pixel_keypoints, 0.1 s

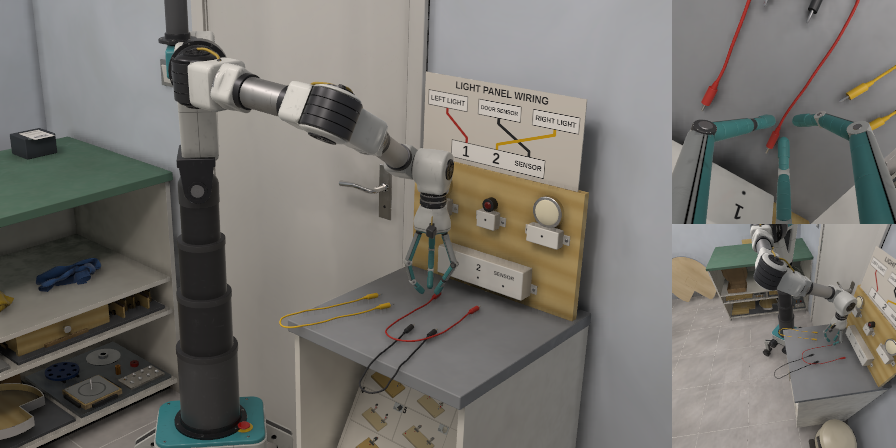R 217 147 2121, 0 94 35, -80 -22 57, 25, tips 0 -19 199, 16 9 199, -16 9 199. Base. Camera 927, 0 -94 -35

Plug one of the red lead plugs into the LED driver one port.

R594520501602597500583588502t500500500i500500500m500500500 B500500500
